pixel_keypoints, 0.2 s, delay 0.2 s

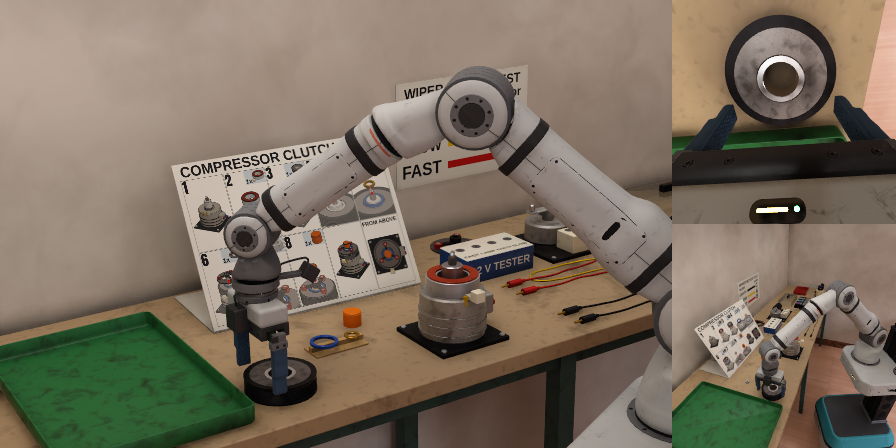R -113 221 1680, 3 95 31, 51 25 -82, 110. Base. Camera 781, -3 -95 -32

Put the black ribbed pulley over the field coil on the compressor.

R426628508412715506450760509 B500500500
